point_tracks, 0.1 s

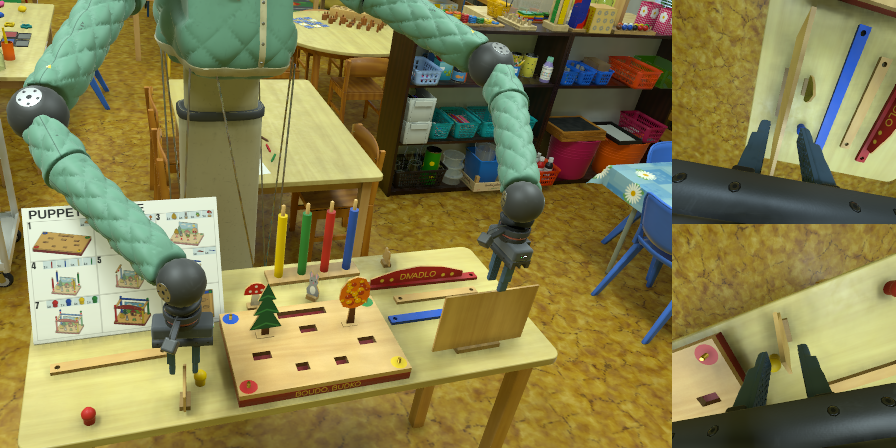R -300 281 1195, -11 84 52, -98 0 -22, 32. L 368 129 1384, -12 84 52, -32 -53 79, 32. Camera 1006, 11 -84 -53
0: (181.7, 319.0, 1.132)
1: (196.4, 364.6, 1.201)
2: (169.2, 366.0, 1.189)
10: (510.3, 235.9, 1.322)
11: (490.3, 272.9, 1.405)
12: (502.3, 286.6, 1.364)

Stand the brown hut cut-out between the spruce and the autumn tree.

0: (182.2, 326.4, 1.142)
1: (196.8, 371.1, 1.211)
2: (169.7, 372.6, 1.199)
10: (510.3, 235.9, 1.322)
11: (490.3, 272.9, 1.405)
12: (502.4, 286.7, 1.364)
